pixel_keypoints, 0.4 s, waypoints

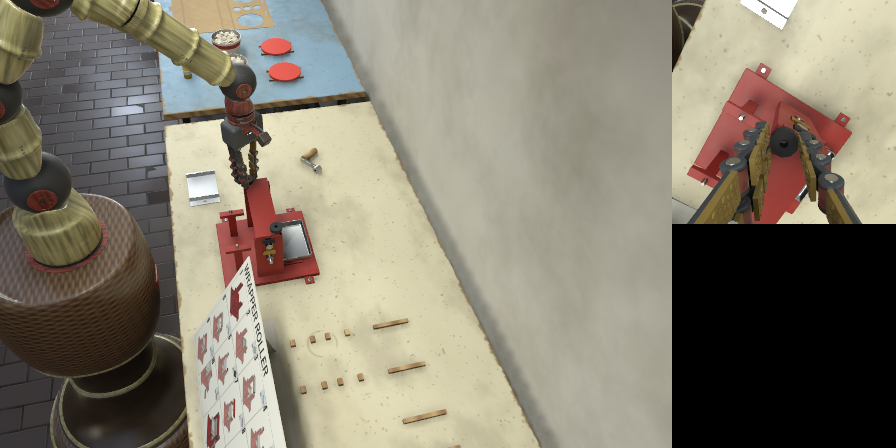R -226 -124 1415, -4 67 74, 67 -54 52, 27. Base. Camera 1176, 4 -67 -74

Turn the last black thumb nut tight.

R407371500404425509419427492 B500500500
